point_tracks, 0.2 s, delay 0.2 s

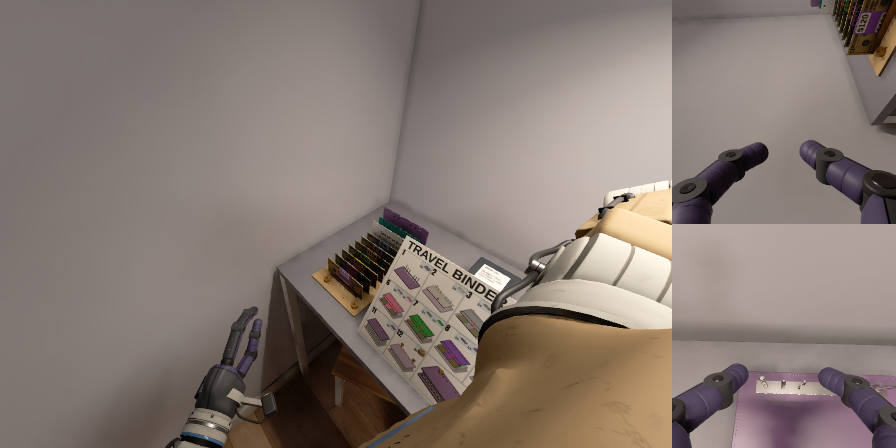R 727 226 653, 49 33 81, 65 48 -59, 53, tips 0 -35 146, 0 34 147. L -153 181 472, 15 -62 77, 0 78 63, 23, tips 0 20 146, 0 -20 147. Base. Head -40 39. Camera 668, 0 -78 -63
0: (637.9, 307.5, 0.556)
1: (597.7, 300.9, 0.675)
2: (634.6, 320.1, 0.632)
3: (0.000, -0.035, 0.146)
4: (0.000, 0.034, 0.147)
10: (221.5, 392.4, 0.380)
11: (255.7, 325.5, 0.486)
12: (250.9, 313.1, 0.459)
13: (0.000, 0.020, 0.146)
14: (0.000, -0.020, 0.147)
base: (0.000, 0.000, 0.000)
head: (-0.701, 0.681)

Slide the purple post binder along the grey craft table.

0: (630.1, 313.9, 0.571)
1: (592.0, 306.3, 0.690)
2: (627.8, 325.5, 0.647)
4: (0.000, 0.035, 0.146)
10: (221.6, 392.5, 0.380)
11: (255.8, 325.5, 0.486)
12: (250.9, 313.1, 0.459)
head: (-0.699, 0.681)
